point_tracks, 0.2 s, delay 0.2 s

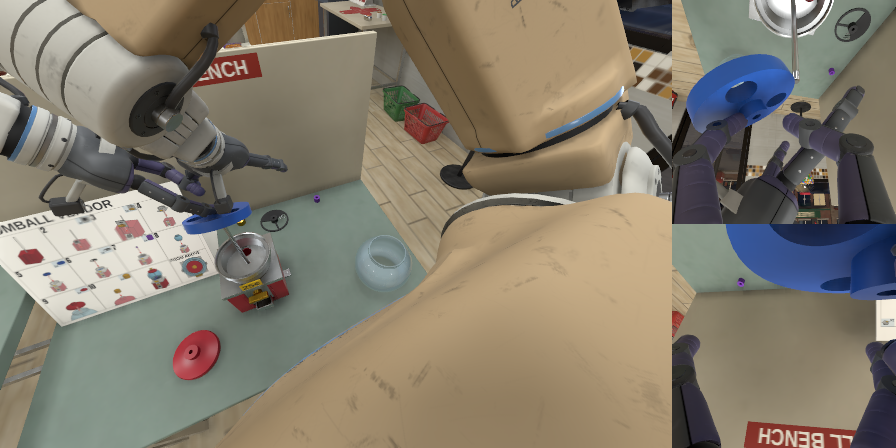R -186 -93 435, -10 5 99, -97 21 -10, 126, tips 0 -83 141, 0 83 141. L -225 -51 369, 47 22 86, -63 -60 50, 33, tips 0 7 141, 0 -42 148. Base. Head -44 53. Camera 665, 0 -60 -80
0: (210.9, 153.0, 0.315)
1: (276.6, 168.1, 0.442)
2: (200.1, 182.5, 0.427)
3: (0.000, -0.083, 0.141)
4: (0.000, 0.083, 0.141)
10: (98.7, 158.4, 0.267)
11: (193.5, 184.2, 0.382)
12: (203.9, 201.1, 0.356)
13: (0.000, 0.007, 0.141)
14: (0.000, -0.042, 0.148)
base: (0.000, 0.000, 0.000)
head: (-0.776, 0.926)

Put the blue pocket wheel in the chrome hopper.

0: (210.5, 153.0, 0.316)
1: (276.1, 167.8, 0.443)
2: (199.7, 182.5, 0.428)
3: (0.000, -0.084, 0.141)
10: (104.2, 162.5, 0.278)
11: (193.6, 186.3, 0.393)
12: (203.3, 201.3, 0.372)
13: (0.000, 0.014, 0.144)
14: (0.000, -0.009, 0.143)
